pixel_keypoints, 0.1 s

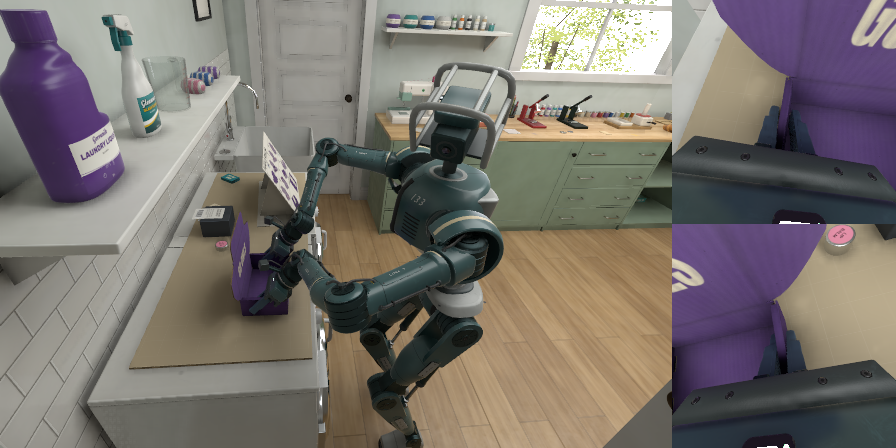R -254 126 1187, -70 63 35, -7 -54 84, 9. L -240 245 1013, -72 65 22, -7 -39 92, 16. Base. Camera 1671, 4 -83 -55

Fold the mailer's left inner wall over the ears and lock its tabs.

R449523503426557507427552500 L446587506419621501418629509 B500500500
